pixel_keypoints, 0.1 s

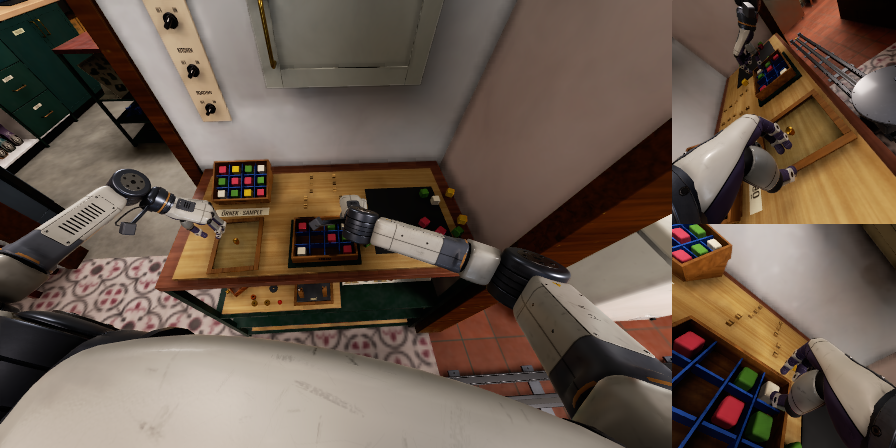R 32 -18 726, -1 39 92, -5 -92 38, 17, tips 15 24 125, 15 70 126, 7 43 74, -10 41 66, -21 39 59. L -379 30 683, 0 58 82, -99 10 -7, 25, tips 14 -27 124, 24 -67 125, 7 -67 126, -10 -40 66, -21 -39 60. Base. Camera 643, 0 -58 -81

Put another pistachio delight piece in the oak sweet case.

R511464489509497493508485488t500499500i500500500m500500500r500500500l501500500 L354476500365514499385512500t500500500i500499500m500500500r500500499l500500500 B500500500
